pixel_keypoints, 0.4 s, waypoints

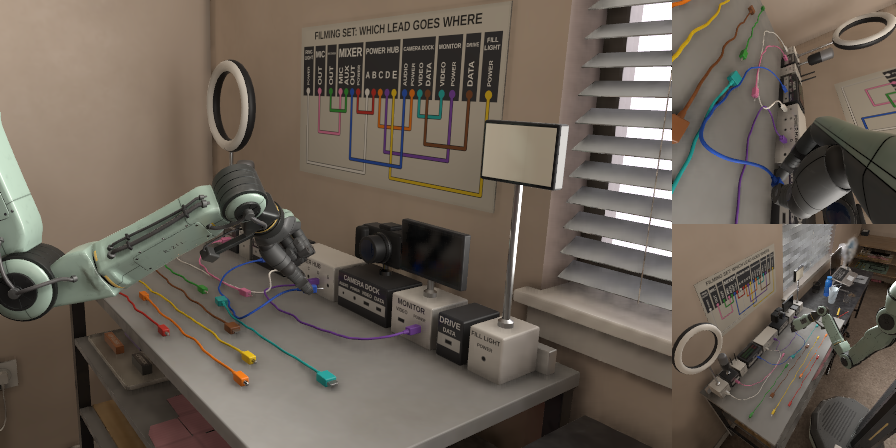R -59 107 1077, 52 78 34, -15 -31 94, 0, tips 18 42 148, 22 68 150, 8 54 76, -14 52 68. Base. Camera 1217, 3 -98 -22

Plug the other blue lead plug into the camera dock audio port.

R442516512474588531471584525t502514496i502487495m500500500r500500500 B500500500
